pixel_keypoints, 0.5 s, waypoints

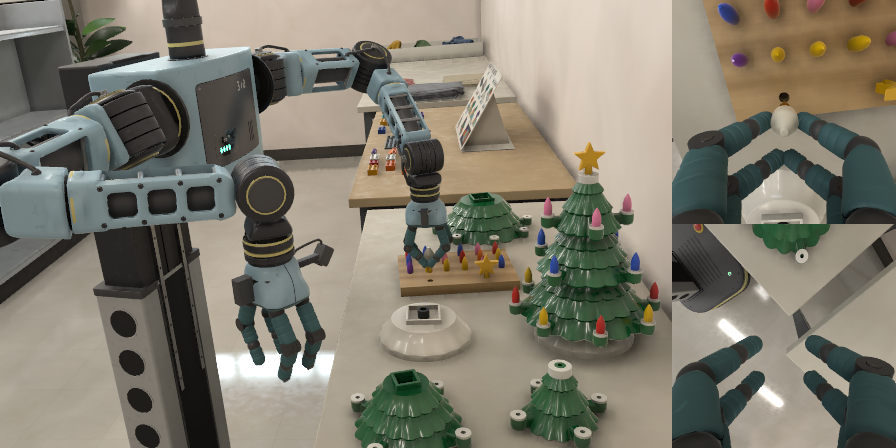R -67 166 857, 8 94 33, 66 20 -73, 36, tips 19 -26 131, 19 26 131, -19 26 131, -19 -26 131. L 193 73 1433, 9 94 33, 98 -2 -20, 16, tips 19 16 130, 19 -16 131, -19 -6 127, -19 6 127. Base. Camera 1406, -9 -94 -33

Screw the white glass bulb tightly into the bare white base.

R435566499432684501461709497t500500500i500500500m500500500r500500500 L588468404595555413586559402t500488496i500519492m500507496r500492496 B500500500
